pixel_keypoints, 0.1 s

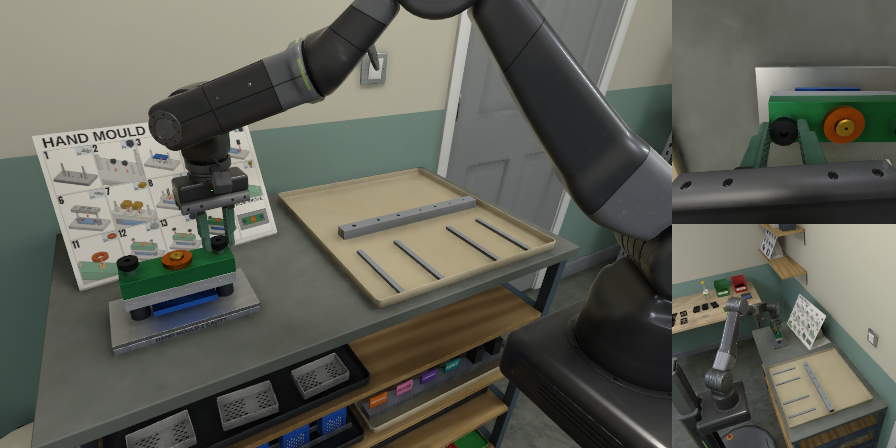R -205 29 705, -3 87 49, -84 24 -49, 30. Base. Camera 499, 3 -88 -48

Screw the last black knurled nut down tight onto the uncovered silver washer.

R374427501388521489377525512 B500500500
